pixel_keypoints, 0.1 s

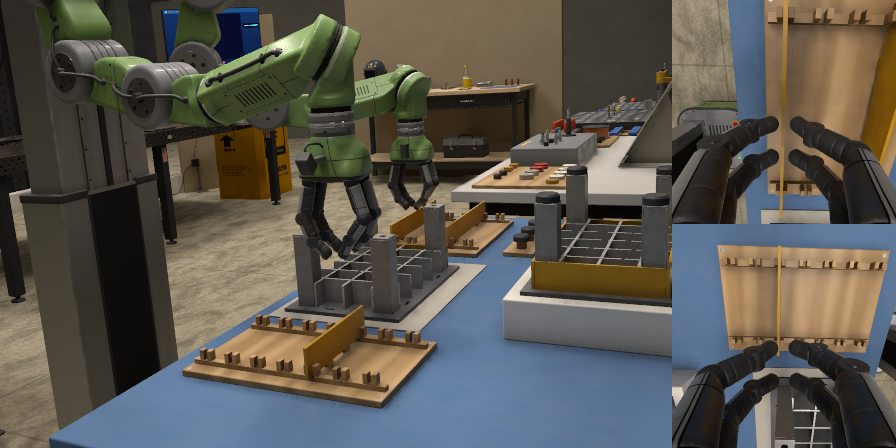R 6 28 977, 7 97 22, -91 -3 41, 9, tips 19 -13 146, 18 13 147, -18 12 146, -18 -13 146. L 174 -49 1623, 7 97 21, 89 3 -46, 10, tips 19 13 147, 18 -13 146, -18 -12 146, -18 13 147. Base. Camera 385, -7 -97 -21

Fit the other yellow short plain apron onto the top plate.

R490452469506588469486585471t500501500i500500499m500500500r500501500 L574386500584466499569465501t500499500i500500500m500501500r500499500 B500500500
